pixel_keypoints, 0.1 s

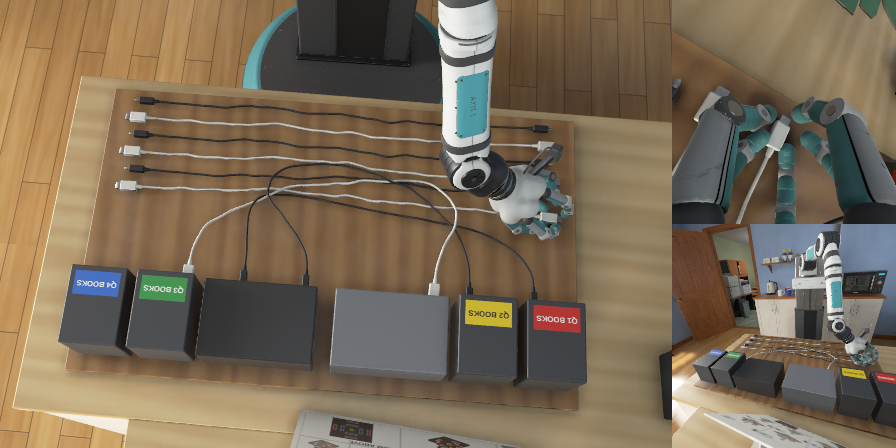R 385 -18 1455, 71 32 63, -36 93 -8, 34, tips 0 -26 147, 25 -8 147, 16 21 147, -11 21 146, -21 -9 146. Base. Camera 1412, 0 -31 -95

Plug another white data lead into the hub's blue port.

R673451504716468503707503504t500505500i495502500m496495500r496501501l496501501 B500500500
